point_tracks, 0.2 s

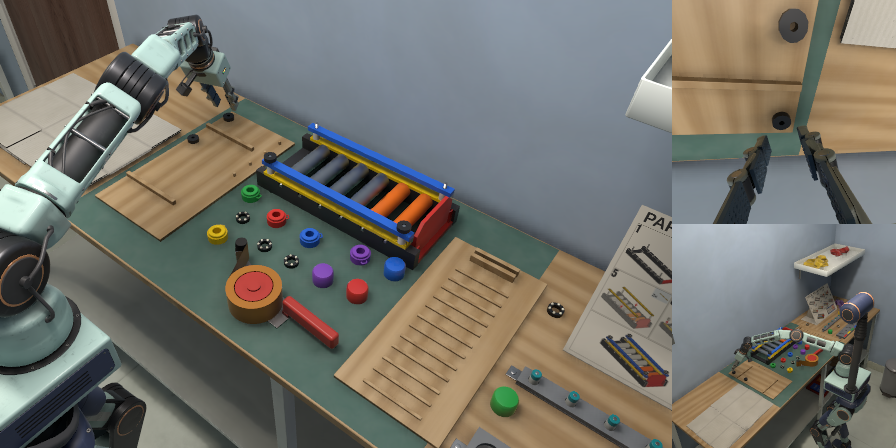R -293 -323 1523, 11 33 94, -95 -24 20, 40. Base. Camera 924, 2 -71 -70
0: (209.0, 73.6, 1.411)
1: (233.7, 102.1, 1.517)
2: (212.9, 97.5, 1.529)
base: (0.000, 0.000, 0.000)

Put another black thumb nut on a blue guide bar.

0: (208.7, 74.9, 1.414)
1: (233.6, 102.3, 1.521)
2: (212.6, 98.6, 1.532)
